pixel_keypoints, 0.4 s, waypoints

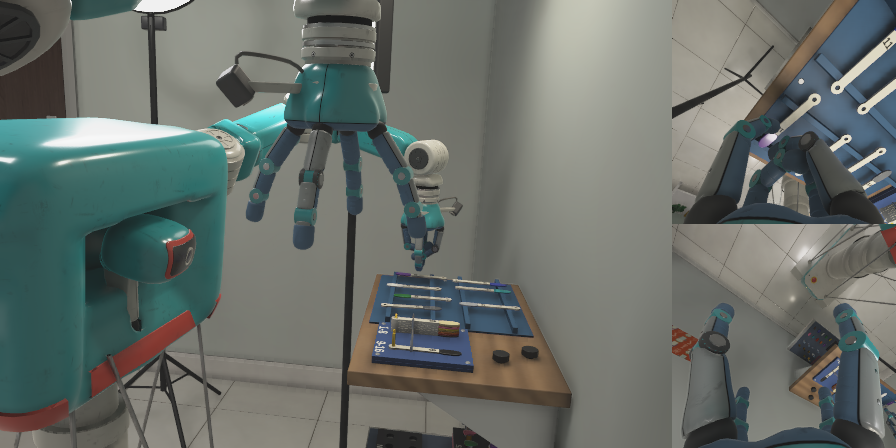R -3 -6 494, -3 98 21, 29 -19 94, 126, tips 0 -73 123, 72 0 123, 0 72 123, -72 0 123. L 170 79 1165, -3 98 21, 97 8 -25, 0, tips 0 -12 105, 16 0 123, 0 16 78, -15 0 123. Base. Camera 355, 3 -98 -21

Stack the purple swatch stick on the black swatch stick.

R501273500 L586485504587572504577571503t500498499i500500499m500502501r500500500 B500500500
